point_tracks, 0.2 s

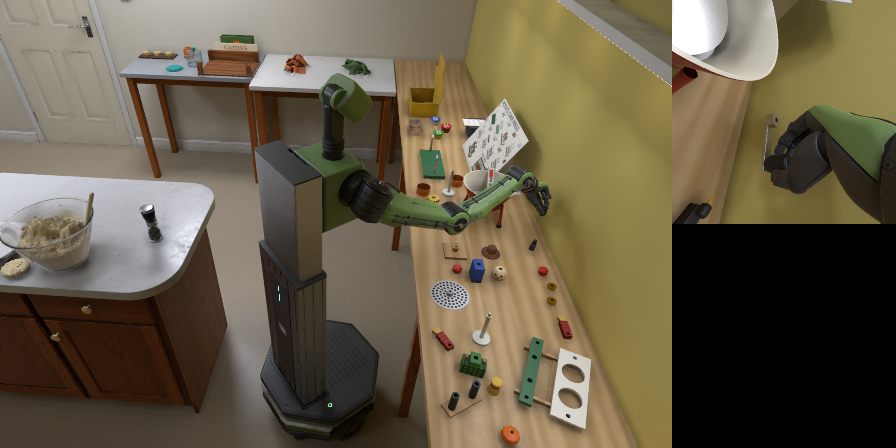R 771 -57 1649, 51 82 28, 53 -55 65, 19, tips 15 29 124, 24 63 125, 6 63 125, -10 43 56. Base. Camera 1116, 2 -78 -63
0: (529.5, 180.6, 1.615)
1: (540.7, 210.5, 1.636)
2: (543.1, 205.0, 1.661)
3: (0.015, 0.029, 0.124)
4: (0.024, 0.063, 0.125)
5: (0.006, 0.063, 0.125)
6: (-0.010, 0.043, 0.056)
base: (0.000, 0.000, 0.000)

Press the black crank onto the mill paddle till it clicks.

0: (532.6, 167.9, 1.584)
1: (544.6, 197.5, 1.609)
2: (546.0, 194.1, 1.625)
3: (0.016, 0.044, 0.119)
4: (0.023, 0.056, 0.123)
5: (0.006, 0.056, 0.122)
6: (-0.010, 0.042, 0.056)
